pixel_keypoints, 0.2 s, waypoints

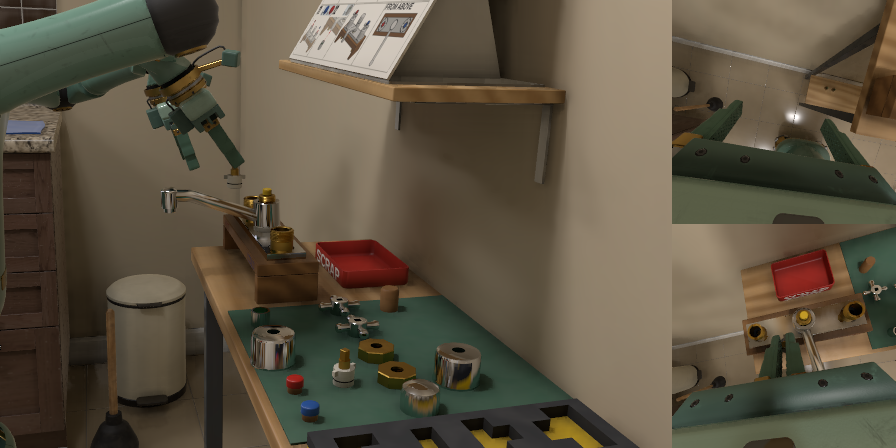R -160 -104 1194, 51 77 38, 30 25 -92, 7. L -290 -131 1492, 29 90 34, 29 25 -92, 110. Base. Camera 385, 4 -97 -25

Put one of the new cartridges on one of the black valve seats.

R355316534396405531399409537 L331314500357409500350392500 B500500500
